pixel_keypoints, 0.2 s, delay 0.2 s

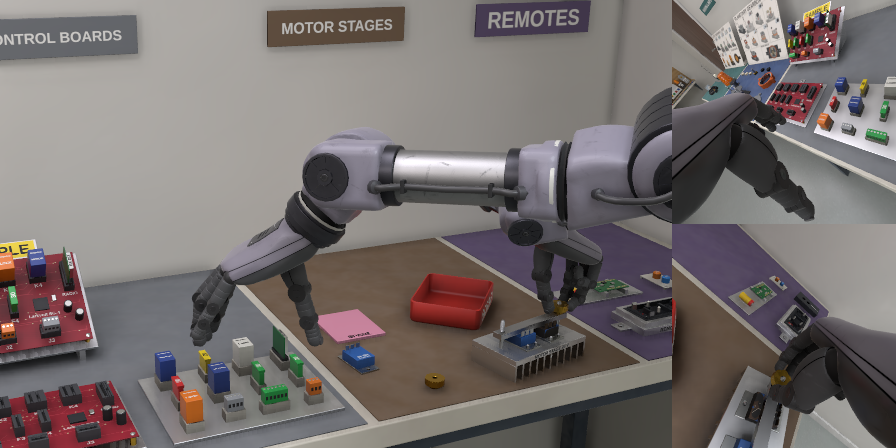R 320 112 1412, -2 95 32, 85 -15 50, 17, tips 15 31 124, 22 63 125, 5 63 125, -12 41 59, -27 38 54. L -81 116 1061, -2 95 32, 99 7 -16, 96, tips 15 12 123, 26 -105 124, 5 -106 125, -16 -106 122, -40 -102 103. Base. Camera 1483, 2 -95 -32

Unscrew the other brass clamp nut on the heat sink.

R728497499720619499719611500t503528489i499485495m500487495r500501498l500501498 L424501500 B500500500
